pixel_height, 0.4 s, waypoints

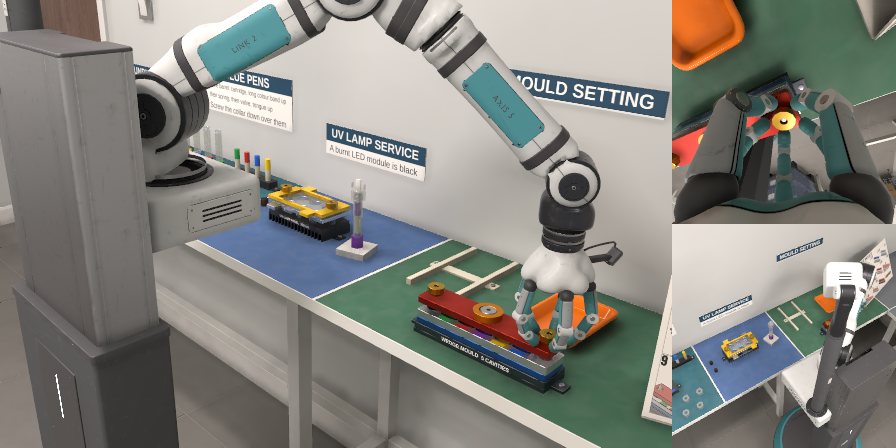R 334 547 918, 0 100 1, -58 1 -82, 38, tips 0 -26 147, 26 -9 146, 17 22 146, -16 22 146, -26 -8 146. Base. Camera 633, 0 37 93, 100 -1 0

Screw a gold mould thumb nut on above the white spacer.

R548332086500500500485t500509500i493502500m496495500r504494500l508502500 B500500500
